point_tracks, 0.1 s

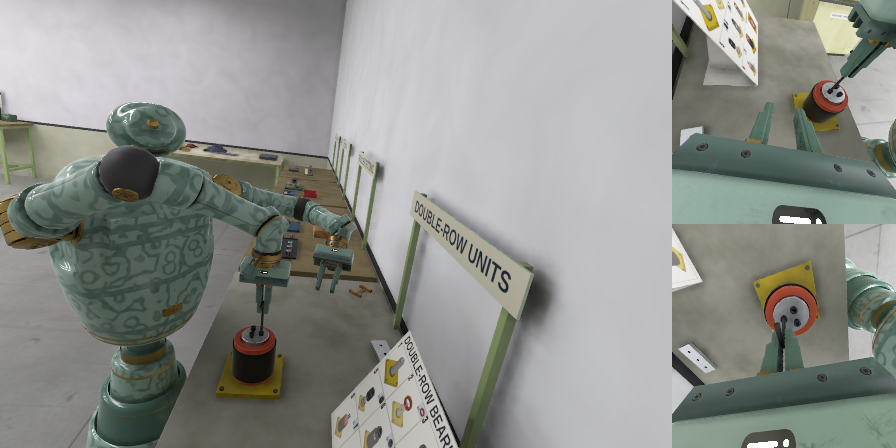R -178 203 836, -13 95 30, -99 -12 -4, 5. L -29 172 943, -23 76 -61, -97 -17 15, 30. Base. Camera 667, 13 -95 -29
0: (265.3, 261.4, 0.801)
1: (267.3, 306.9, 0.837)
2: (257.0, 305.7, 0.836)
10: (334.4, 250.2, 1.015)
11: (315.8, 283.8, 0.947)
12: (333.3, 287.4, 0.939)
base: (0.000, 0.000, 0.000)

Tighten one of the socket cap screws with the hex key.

0: (265.5, 259.0, 0.800)
1: (266.4, 304.0, 0.838)
2: (257.9, 304.1, 0.833)
10: (334.3, 250.1, 1.015)
11: (315.7, 283.8, 0.946)
12: (333.2, 287.3, 0.939)
base: (0.000, 0.000, -0.001)
